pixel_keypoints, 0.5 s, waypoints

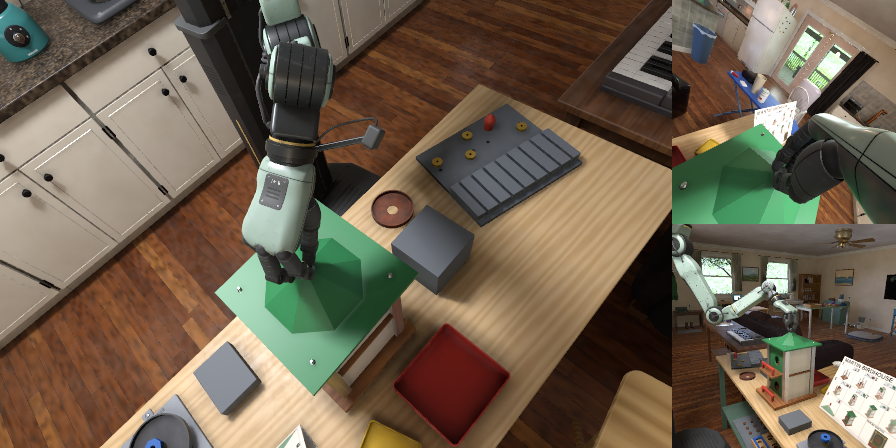R -48 59 595, 15 59 79, -46 75 -48, 2, tips 19 44 148, 31 63 150, 8 66 149, -14 51 68. Base. Camera 915, -18 -50 -85

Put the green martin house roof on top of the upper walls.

R447484501472546503462570497t500495500i500505500m500505500r500499500 B500500500
